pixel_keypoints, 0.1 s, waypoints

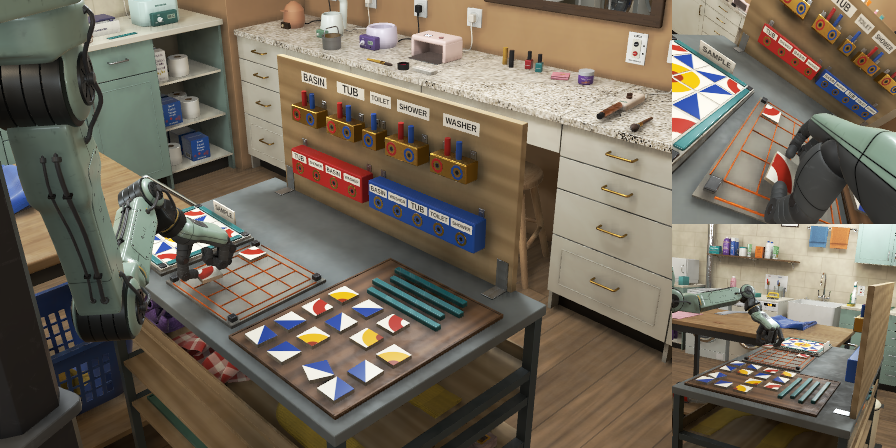R -280 110 1696, 5 88 48, 84 -29 46, 26, tips 22 25 130, 22 86 131, 8 54 76, -14 52 67. Base. Camera 893, -4 -89 -45

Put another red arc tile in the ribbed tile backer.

R355501518356574519367567516t500510497i501490496m500499501r500500500 B500500501
